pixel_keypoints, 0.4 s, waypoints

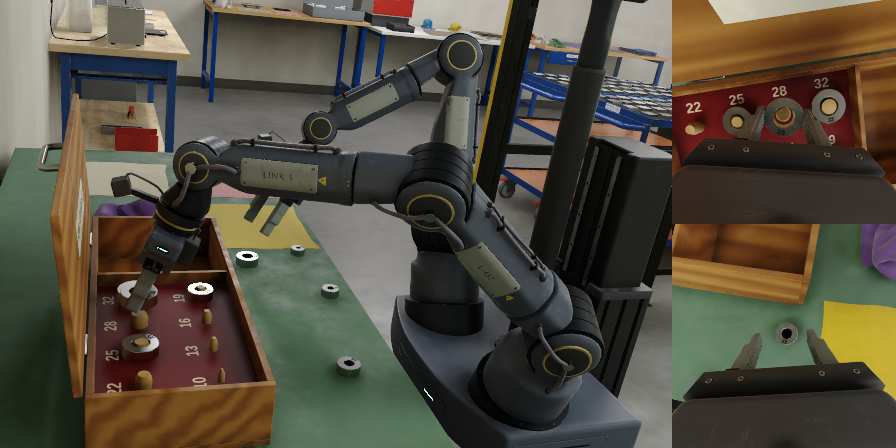R -155 -3 1391, -54 84 3, -52 -37 77, 65. L -287 100 1011, -48 82 30, -5 -37 93, 52. Base. Camera 616, 12 -92 -37

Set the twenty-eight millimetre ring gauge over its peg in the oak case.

R454421500 L338519507308602502300633511 B500500500
